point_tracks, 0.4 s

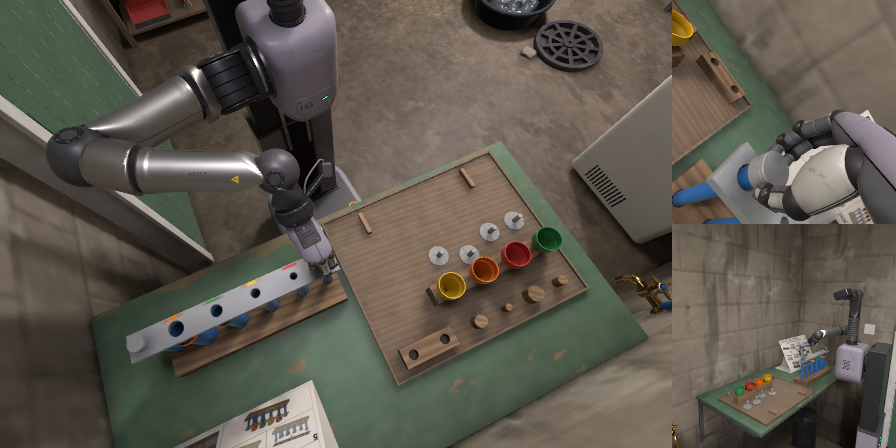R -27 65 658, 3 43 90, 49 78 -39, 23, tips 12 20 104, 20 57 105, 5 55 105, -8 36 47. Base. Camera 869, -3 -36 -93
0: (315.4, 231.6, 0.549)
1: (315.2, 248.2, 0.666)
2: (326.0, 266.9, 0.649)
3: (0.012, 0.020, 0.104)
4: (0.020, 0.057, 0.105)
5: (0.005, 0.055, 0.105)
6: (-0.008, 0.036, 0.047)
base: (0.000, 0.000, 0.000)

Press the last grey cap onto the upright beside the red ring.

0: (315.8, 233.6, 0.560)
1: (317.4, 252.9, 0.674)
2: (324.4, 265.0, 0.662)
3: (0.014, 0.040, 0.099)
4: (0.019, 0.047, 0.103)
5: (0.005, 0.045, 0.101)
